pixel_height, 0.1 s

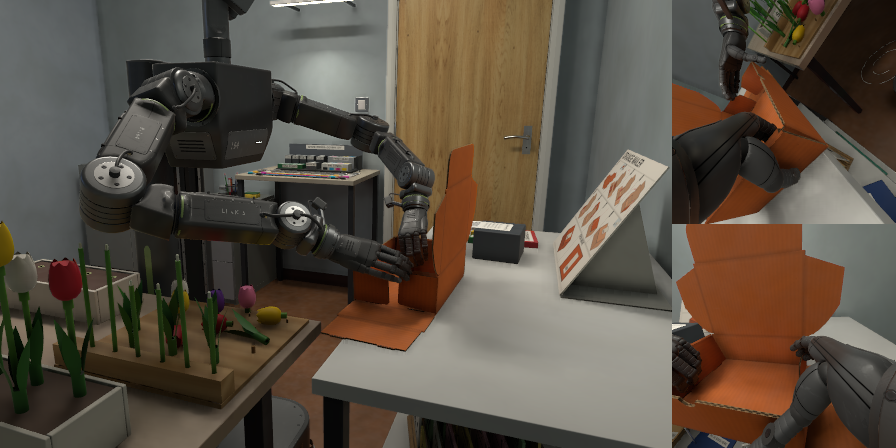R 86 298 903, 49 68 54, 82 -15 -55, 81, tips 12 -25 95, 18 103 95, 3 104 97, -10 104 93, -24 99 77. L 178 339 1081, 21 98 -5, 41 -4 91, 23, tips 12 -21 104, 18 -57 104, 4 -57 105, -10 -55 102, -23 -57 92. Base. Camera 413, 0 23 97, 100 0 0

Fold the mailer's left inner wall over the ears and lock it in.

R380268114500500500500t500499500i500500500m498500500r504498501l500501499 L412261071500500501484t504474491i500511497m500507498r500502499l500502500 B500500500
